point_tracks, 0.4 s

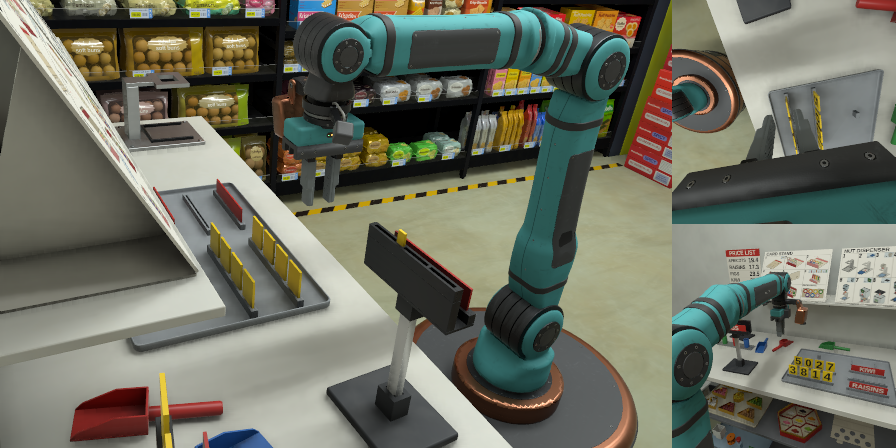R -27 -45 999, -9 88 47, -86 16 -48, 26. Camera 678, 10 -87 -48
0: (324.1, 119.1, 0.942)
1: (330.3, 191.7, 1.010)
2: (304.1, 195.9, 0.988)

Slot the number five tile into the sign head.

0: (268.7, 166.8, 0.993)
1: (277.7, 232.9, 1.061)
2: (251.5, 237.5, 1.039)
